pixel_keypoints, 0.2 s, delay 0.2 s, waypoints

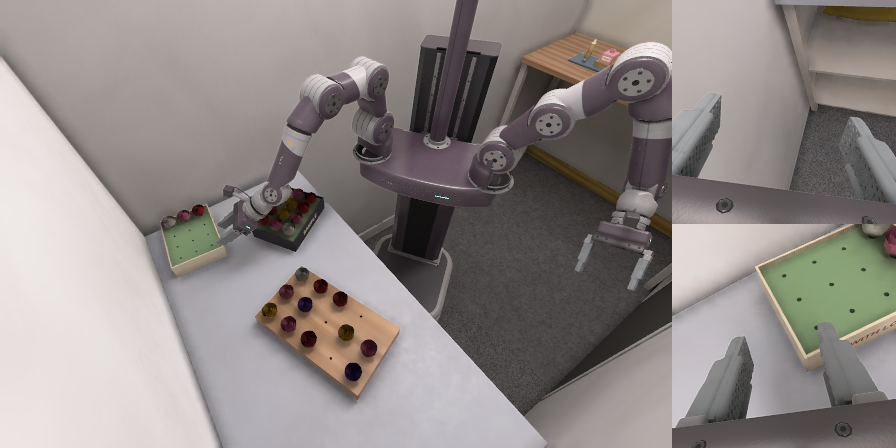R -335 26 1003, -78 50 38, -17 -75 64, 52. L 642 124 805, -34 94 9, -60 -29 74, 94. Base. Camera 904, -5 -64 -77

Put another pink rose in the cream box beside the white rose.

R433505456408561444403531445 L787506500739562500796591500 B500500500
